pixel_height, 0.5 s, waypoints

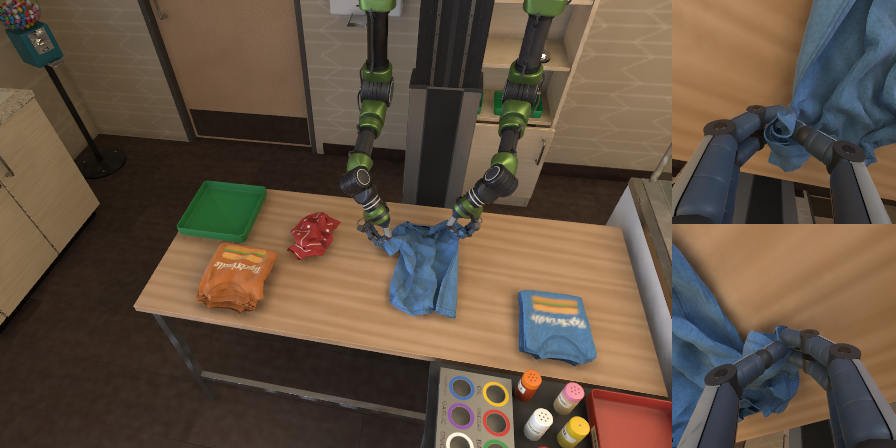R 76 1123 974, 7 100 -2, -78 6 62, 0, tips 0 -5 142, 12 5 145, -12 7 145. L 337 1102 970, -6 100 1, -100 -6 -5, 0, tips 0 5 141, 12 -7 144, -12 -7 144. Base. Camera 1190, -4 73 68, 100 6 0

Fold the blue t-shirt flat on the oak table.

R372230072495477491500t500523485i500480489m500479489 L473232092502504510500t500479487i500518491m500520490 B500500500
